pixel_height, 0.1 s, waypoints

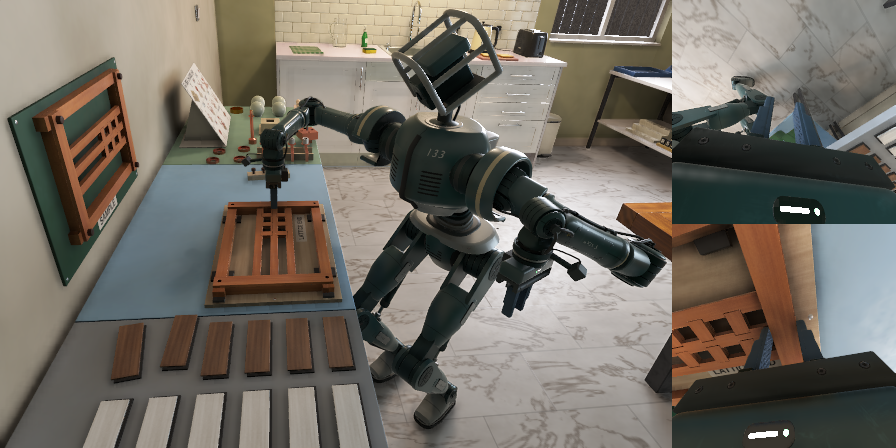R -169 664 1265, 0 100 -1, -12 1 99, 35. L 389 581 690, 0 100 0, -81 0 -58, 28. Base. Camera 712, 2 50 86, 100 -5 0

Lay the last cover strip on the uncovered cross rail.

R273201047501501500507 L512306131 B500500500
